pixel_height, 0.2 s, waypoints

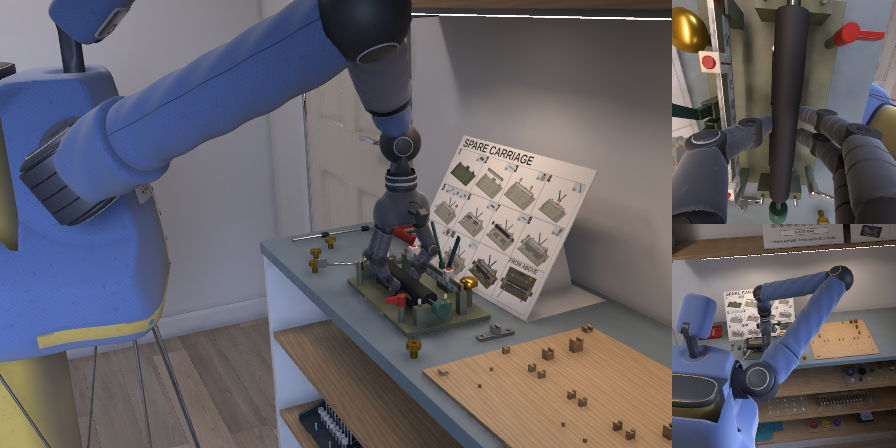R 105 538 1350, 0 100 1, -93 0 -36, 25, tips 0 -24 176, 15 24 177, -15 24 178. Base. Camera 597, -1 30 95, 100 5 0

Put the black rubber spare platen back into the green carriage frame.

R402277055500500500485t500523490i500481493m500481493
